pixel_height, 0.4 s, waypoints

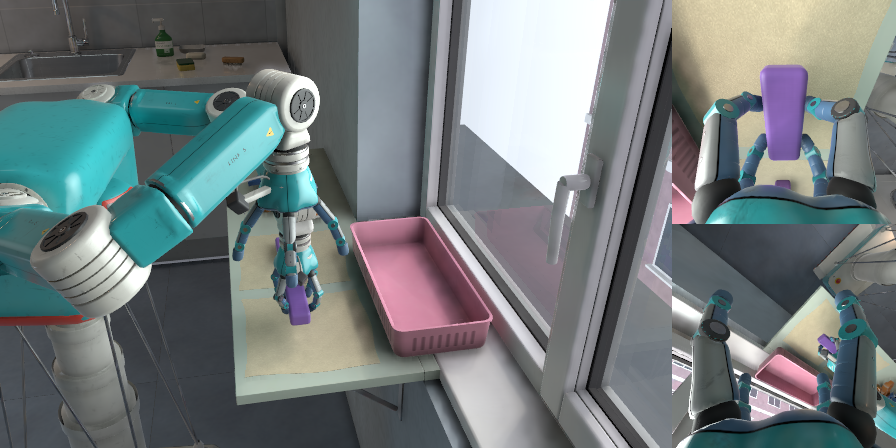R -66 431 736, 0 100 0, -8 0 100, 126, tips 0 -73 123, 72 0 123, 0 72 123, -72 0 123. L -84 706 1010, -1 100 0, -57 -1 -82, 54, tips 0 34 123, 33 0 122, 0 -33 123, -34 0 123. Base. Camera 768, 0 47 88, 100 1 0

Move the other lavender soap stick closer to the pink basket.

R290250337500500500500 L296307048500500500485t500484495i477501492m500524491r524501491 B500500500
